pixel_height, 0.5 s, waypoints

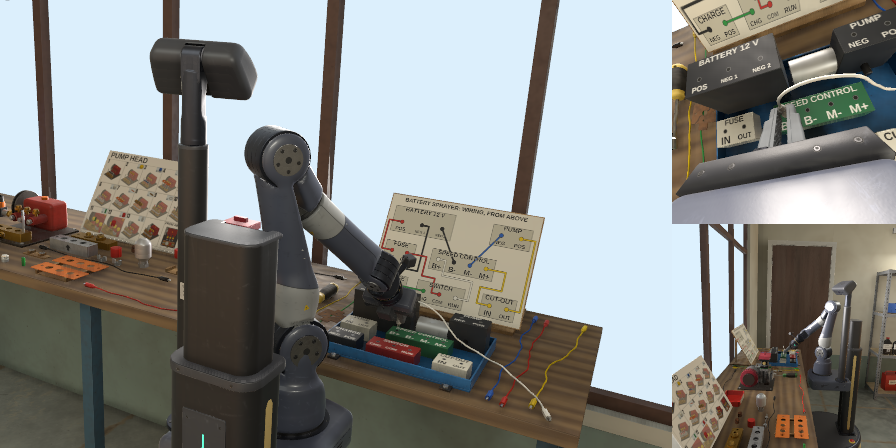R 185 592 1404, 30 70 64, 90 1 -43, 11. Base. Camera 674, 2 26 96, 100 -7 0

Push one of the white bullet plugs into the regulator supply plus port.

R398315082500500500489 B500500500
